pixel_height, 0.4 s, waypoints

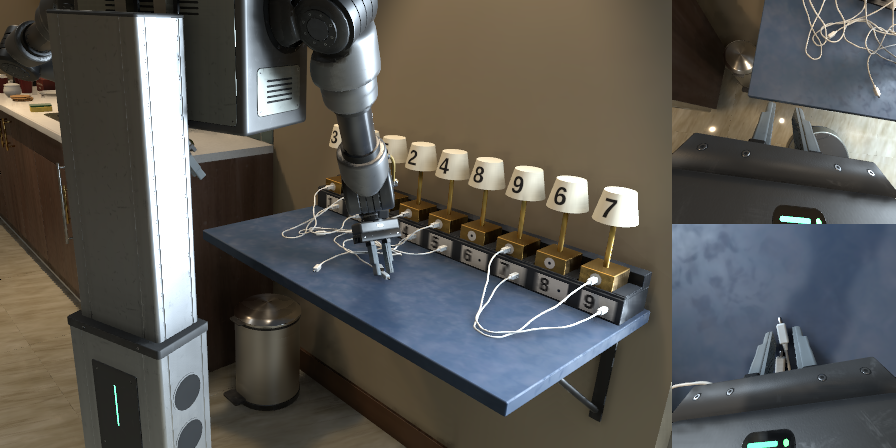R 135 585 1349, 20 89 -41, -89 0 -45, 25. L -351 405 1533, 45 82 35, 61 0 -79, 25. Base. Camera 604, 1 33 94, 100 -3 0

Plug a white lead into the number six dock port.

R382270016500500500475 L196172199 B500500500
